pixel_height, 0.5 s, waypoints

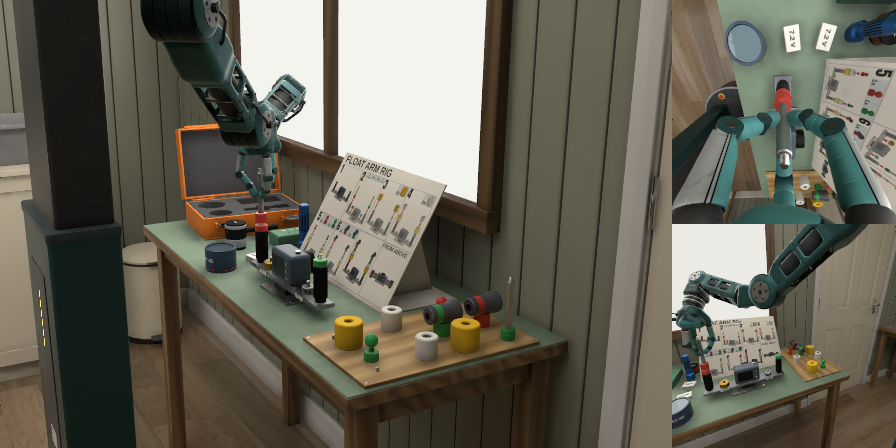R -175 438 1851, 1 100 1, 100 -1 -5, 9, tips 0 -14 152, 11 6 152, -10 6 152. Base. Camera 635, 0 27 96, 100 0 0

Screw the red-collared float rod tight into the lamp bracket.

R260192193501500499491t500509496i492491494m508493495 B500500500
